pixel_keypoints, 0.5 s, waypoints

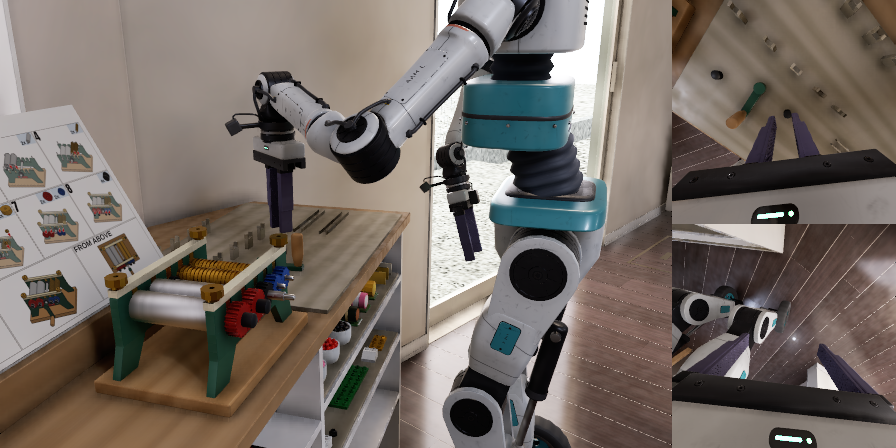R 360 73 1626, 24 97 4, 35 -12 93, 128. L -107 -1 1211, 1 96 29, -53 -24 81, 30. Base. Camera 1175, -2 -95 -30

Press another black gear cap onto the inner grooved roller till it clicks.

R625474500 L442417507439501508450511508 B500500500
